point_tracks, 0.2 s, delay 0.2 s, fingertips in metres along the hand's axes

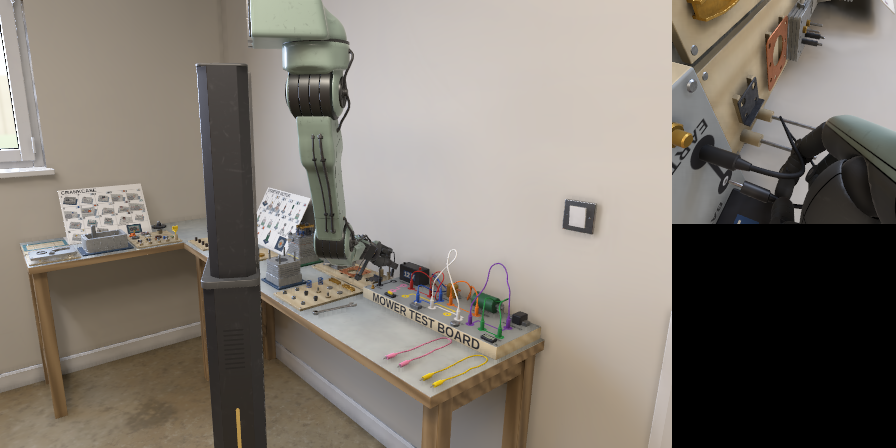R 227 155 1822, 86 37 35, -28 -22 93, 0, tips 24 47 129, 28 63 131, 9 54 76, -14 52 67. Base. Camera 671, 0 -97 -23
0: (368.4, 252.7, 1.780)
1: (395.9, 264.6, 1.812)
2: (393.8, 263.0, 1.831)
3 thumb: (0.024, 0.047, 0.129)
4 index: (0.028, 0.063, 0.131)
5 middle: (0.009, 0.054, 0.076)
6 ring: (-0.014, 0.052, 0.067)
base: (0.000, 0.000, 0.000)

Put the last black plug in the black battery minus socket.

0: (369.2, 253.6, 1.782)
1: (396.7, 265.5, 1.814)
2: (394.6, 263.9, 1.833)
3 thumb: (0.024, 0.059, 0.122)
4 index: (0.027, 0.051, 0.124)
5 middle: (0.009, 0.054, 0.075)
6 ring: (-0.014, 0.052, 0.068)
